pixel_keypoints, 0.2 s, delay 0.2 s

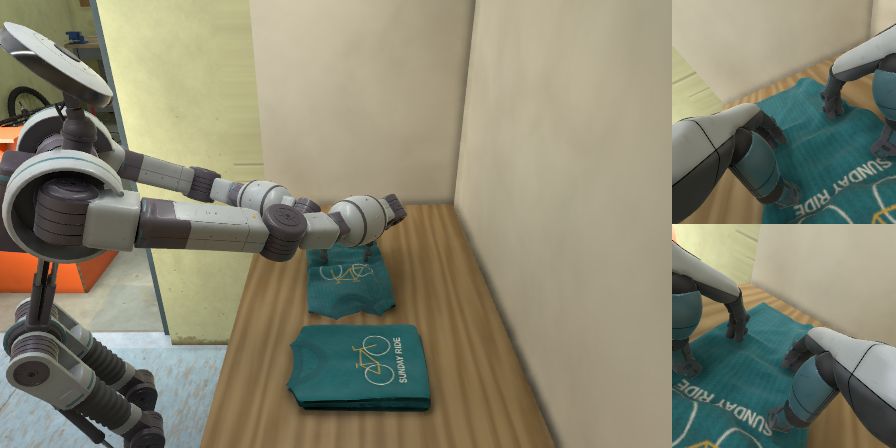R 97 87 1814, -17 86 49, -15 -51 85, 77, tips 22 9 153, 30 105 155, 6 108 155. L -41 93 1806, 19 84 51, 5 51 -86, 75, tips 21 -10 153, 30 -105 155, 6 -106 154. Base. Camera 994, -1 -88 -48

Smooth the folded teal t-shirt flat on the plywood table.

R533495502529547505524528499t500509500i500493500m500495500 L480498501488550505487530499t500497500i500504500m500503500 B500500500
